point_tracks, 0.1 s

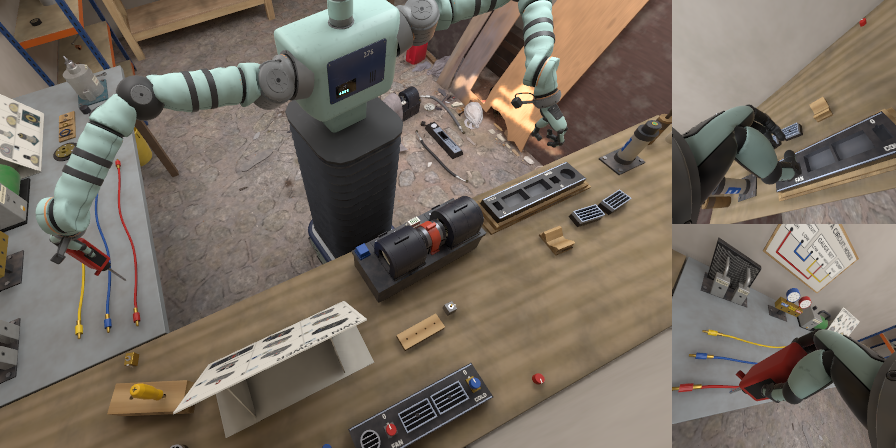R -635 69 857, 8 55 83, -96 -19 22, 36, tips 14 14 105, 19 62 106, 4 63 105. L 601 -235 989, 7 54 84, -66 -60 45, 9, tips 14 -24 91, 15 -55 91, 5 -37 62. Base. Camera 992, -8 -54 -84
0: (44.1, 224.7, 0.757)
1: (91.0, 252.9, 0.851)
2: (73.2, 248.3, 0.863)
3: (0.014, 0.014, 0.105)
4: (0.019, 0.062, 0.106)
5: (0.004, 0.063, 0.105)
10: (562.5, 107.9, 0.888)
11: (537.9, 139.5, 0.995)
12: (547.2, 144.4, 0.982)
13: (0.014, -0.024, 0.091)
14: (0.015, -0.055, 0.091)
15: (0.005, -0.037, 0.062)
base: (0.000, 0.000, 0.000)

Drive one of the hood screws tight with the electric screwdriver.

0: (43.8, 225.6, 0.756)
1: (88.4, 253.0, 0.852)
2: (75.3, 249.6, 0.860)
3: (0.016, 0.041, 0.097)
4: (0.018, 0.044, 0.101)
5: (0.004, 0.053, 0.103)
10: (562.9, 108.8, 0.887)
11: (538.2, 140.2, 0.995)
12: (547.6, 145.3, 0.982)
14: (0.014, -0.054, 0.091)
base: (-0.008, 0.042, -0.084)
